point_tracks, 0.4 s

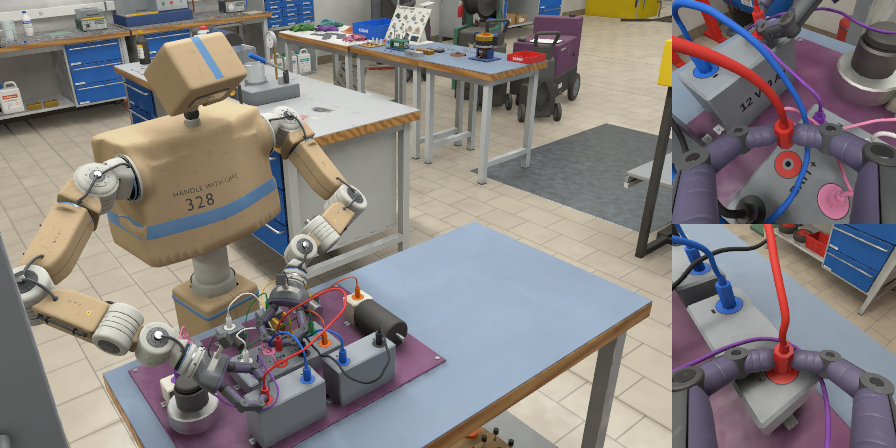R -128 328 1162, 89 44 14, -8 43 -90, 9, tips 0 -14 129, 0 12 130. L -125 263 1311, -18 84 -51, -97 -5 24, 9, tips 0 13 130, 0 -12 131. Base. Camera 906, -4 -90 -44
0: (210.5, 369.1, 1.145)
1: (269.4, 389.9, 1.175)
2: (266.7, 400.3, 1.149)
3: (0.000, -0.014, 0.129)
4: (0.000, 0.012, 0.130)
10: (289.0, 295.1, 1.372)
11: (270.8, 344.7, 1.314)
12: (283.4, 346.1, 1.307)
13: (0.000, 0.013, 0.130)
14: (0.000, -0.012, 0.131)
base: (0.000, 0.000, 0.000)

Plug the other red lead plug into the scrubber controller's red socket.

0: (211.0, 369.8, 1.146)
1: (269.4, 392.1, 1.172)
2: (267.6, 399.3, 1.154)
3: (0.000, 0.009, 0.112)
4: (0.000, -0.021, 0.099)
10: (290.7, 304.8, 1.393)
11: (274.7, 354.1, 1.333)
12: (283.3, 355.0, 1.329)
13: (0.000, -0.011, 0.111)
14: (0.000, 0.024, 0.098)
